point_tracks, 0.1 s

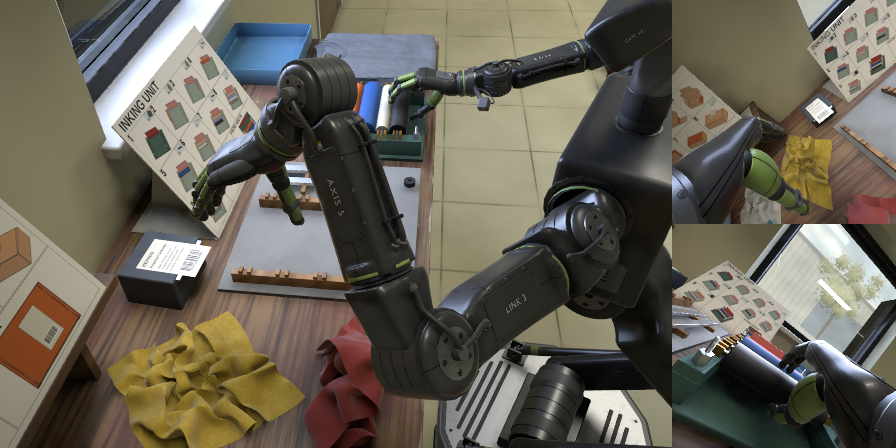R 162 -282 1426, -64 50 58, -75 -55 -37, 54, tips 15 11 124, 24 81 125, 6 81 125, -10 40 59, -22 40 54. L -106 -19 770, 4 74 67, 95 18 -25, 96, tips 15 12 123, 21 -106 124, 4 -106 125, -13 -107 122, -28 -104 102. Base. Camera 829, -5 -74 -67
0: (439.8, 73.4, 1.356)
1: (413.4, 115.0, 1.439)
2: (391.4, 95.8, 1.412)
3: (0.015, 0.011, 0.124)
4: (0.024, 0.081, 0.125)
5: (0.006, 0.081, 0.125)
6: (-0.010, 0.040, 0.059)
7: (-0.022, 0.040, 0.054)
10: (239.2, 130.2, 0.689)
11: (294.8, 215.9, 0.755)
12: (212.7, 200.6, 0.784)
13: (0.015, 0.012, 0.123)
14: (0.021, -0.106, 0.124)
15: (0.004, -0.106, 0.125)
16: (-0.013, -0.107, 0.122)
17: (-0.028, -0.104, 0.102)
base: (0.000, 0.000, 0.000)

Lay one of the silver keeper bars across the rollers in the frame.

0: (444.3, 65.4, 1.341)
1: (417.4, 108.0, 1.424)
2: (395.3, 88.5, 1.397)
3: (0.015, 0.012, 0.125)
6: (-0.010, 0.040, 0.062)
7: (-0.022, 0.039, 0.058)
10: (239.3, 130.2, 0.689)
11: (294.9, 215.9, 0.755)
12: (212.8, 200.5, 0.784)
